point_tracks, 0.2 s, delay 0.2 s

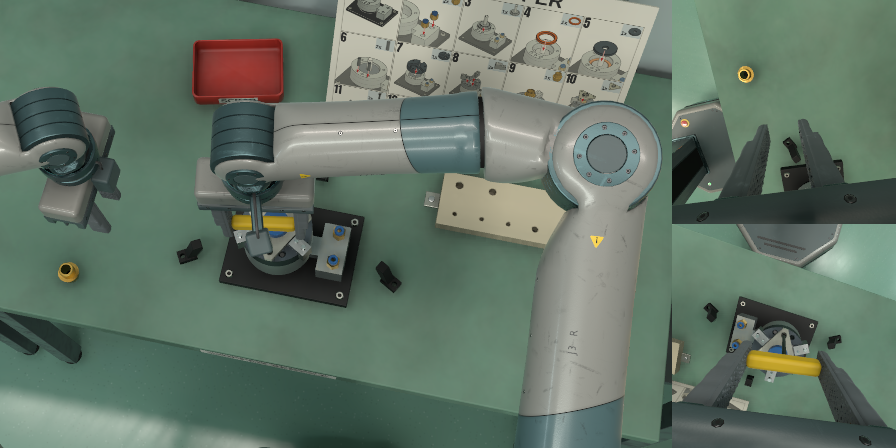R -90 3 1170, -1 32 95, -100 -4 0, 79. L -305 -20 1237, -1 32 95, 20 -93 31, 36. Base. Camera 1328, 1 -32 -95
0: (256.6, 191.6, 1.057)
1: (302.9, 226.9, 1.170)
2: (224.0, 224.1, 1.170)
10: (81.2, 174.7, 1.123)
11: (109.9, 188.6, 1.246)
12: (98.2, 227.6, 1.228)
base: (0.000, 0.000, 0.000)

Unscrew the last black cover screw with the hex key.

0: (257.0, 190.9, 1.057)
1: (278.5, 255.6, 1.158)
2: (249.5, 194.7, 1.183)
10: (81.3, 174.5, 1.124)
11: (109.9, 188.5, 1.246)
12: (98.2, 227.5, 1.229)
